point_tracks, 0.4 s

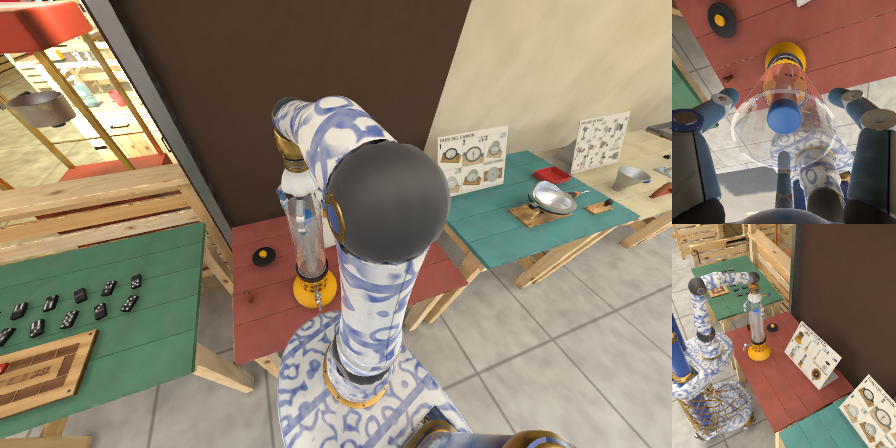R -87 -30 611, -1 67 74, 89 35 -30, 110, tips 0 -63 147, 54 31 147, -54 31 146. Base. Camera 873, 0 -67 -74
0: (298.5, 175.4, 0.522)
1: (283.8, 204.1, 0.631)
2: (323.8, 220.2, 0.591)
3: (0.000, -0.063, 0.147)
4: (0.054, 0.031, 0.147)
5: (-0.054, 0.031, 0.146)
base: (0.000, 0.000, 0.000)

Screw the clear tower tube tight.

0: (299.0, 175.3, 0.522)
1: (279.6, 216.5, 0.598)
2: (326.5, 206.8, 0.625)
3: (0.000, -0.062, 0.147)
4: (0.054, 0.032, 0.147)
5: (-0.055, 0.032, 0.146)
